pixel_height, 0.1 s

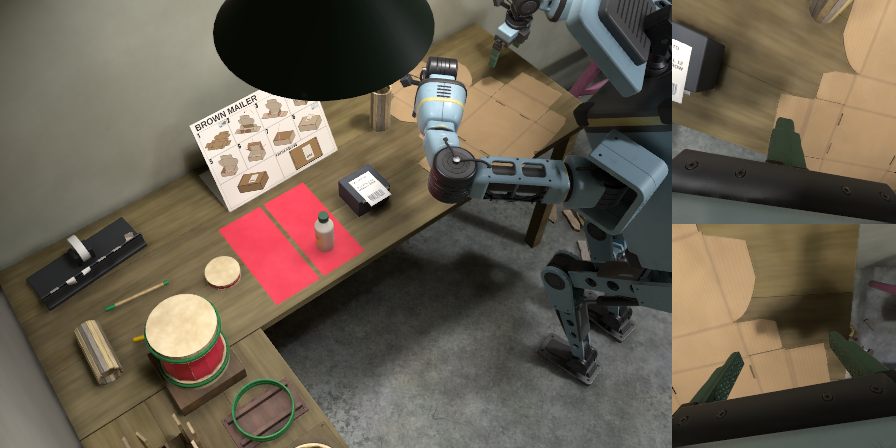R 463 1429 1675, -9 99 10, 70 -1 72, 110. L 205 1378 1323, -7 100 7, 69 -1 73, 0. Base. Camera 1531, -2 81 59, 100 3 0

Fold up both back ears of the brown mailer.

R504052102 L426121127501500503500 B500500500
